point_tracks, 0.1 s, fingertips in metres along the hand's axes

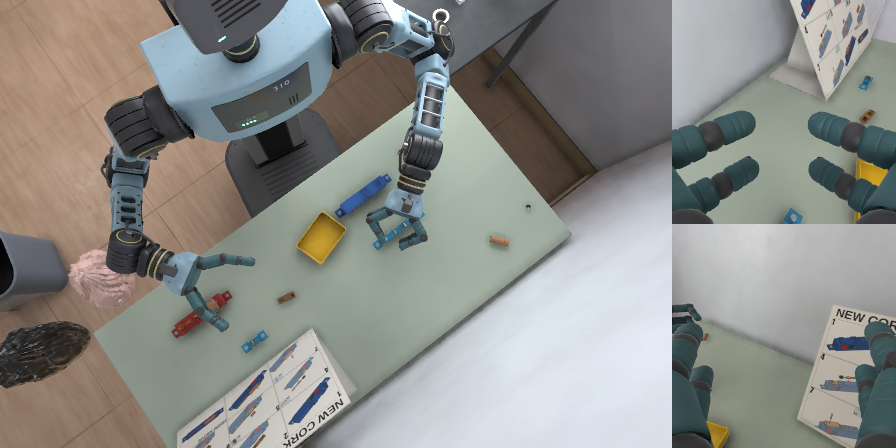R -196 132 880, 93 37 3, -36 92 -16, 112, tips 19 -66 131, 19 66 131, -19 66 131, -19 -66 131. L 120 51 1021, -29 93 24, -95 -31 5, 31, tips 19 22 110, 19 -25 110, -19 -25 110, -19 25 110. Base. Camera 1221, 0 -14 -99
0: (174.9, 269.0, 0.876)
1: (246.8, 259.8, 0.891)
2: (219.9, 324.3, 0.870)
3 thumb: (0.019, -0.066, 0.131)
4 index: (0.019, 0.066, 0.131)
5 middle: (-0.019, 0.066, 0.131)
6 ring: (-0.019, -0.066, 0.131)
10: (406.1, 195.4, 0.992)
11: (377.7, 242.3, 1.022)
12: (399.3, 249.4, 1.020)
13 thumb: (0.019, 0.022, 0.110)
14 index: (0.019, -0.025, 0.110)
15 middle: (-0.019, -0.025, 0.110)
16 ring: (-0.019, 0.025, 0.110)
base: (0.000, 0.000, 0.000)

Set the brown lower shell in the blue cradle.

0: (174.9, 269.1, 0.877)
1: (246.7, 259.8, 0.891)
2: (219.9, 324.3, 0.870)
10: (387.0, 214.2, 1.006)
11: (353.9, 253.5, 1.049)
12: (371.7, 263.1, 1.046)
13 thumb: (0.019, 0.020, 0.109)
14 index: (0.019, -0.024, 0.109)
15 middle: (-0.019, -0.024, 0.109)
16 ring: (-0.019, 0.023, 0.109)
